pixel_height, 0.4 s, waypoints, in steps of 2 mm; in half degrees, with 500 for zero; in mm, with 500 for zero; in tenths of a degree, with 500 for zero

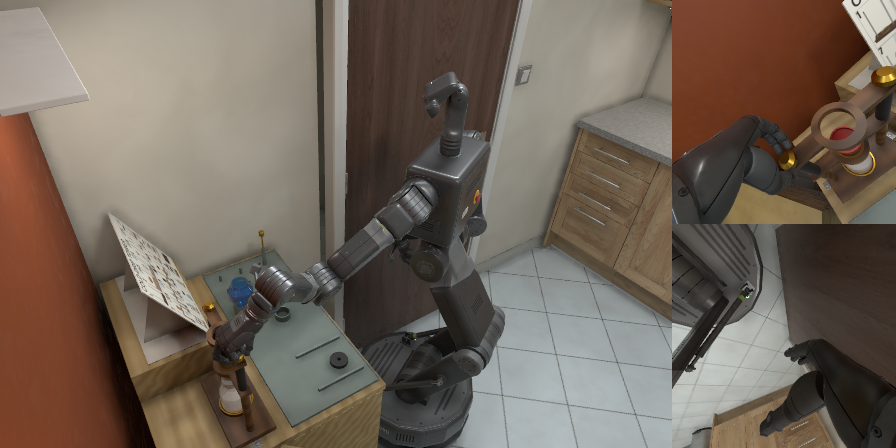R 362 1339 1554, 90 42 -8, -32 80 51, 96, tips 15 -12 123, 21 106 124, 4 106 125, -13 107 122, -28 104 102. L -231 944 760, -1 100 0, 92 1 40, 29, tips 15 -24 124, 24 -68 125, 6 -68 124, -10 -43 56, -22 -42 51. Base. Camera 2055, 0 59 80, 100 0 0

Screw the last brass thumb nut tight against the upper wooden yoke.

R422261358 L236354555501389499501t501499500i500499500m500499501r500501504l500502503 B500500500
